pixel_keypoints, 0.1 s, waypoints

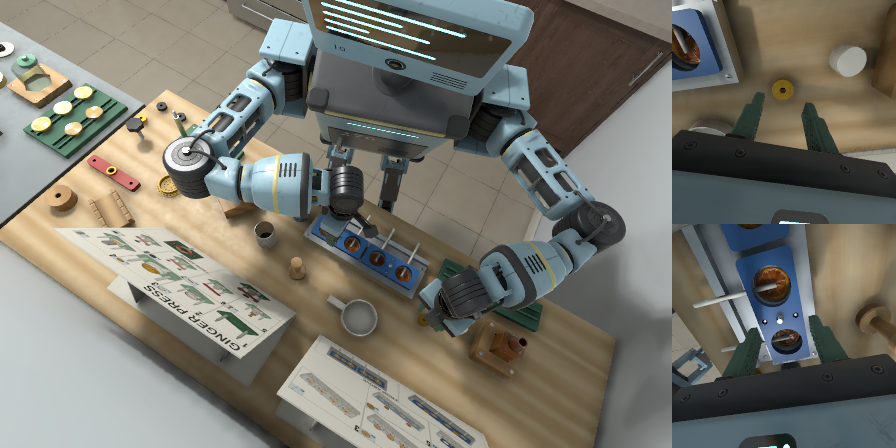R 5 19 909, -8 44 90, -52 75 -41, 58. L 220 217 836, -8 44 90, 61 73 -30, 46. Base. Camera 888, 8 -44 -89

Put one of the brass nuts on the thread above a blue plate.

R439460443451482448435513451 L609620509602655508582621507
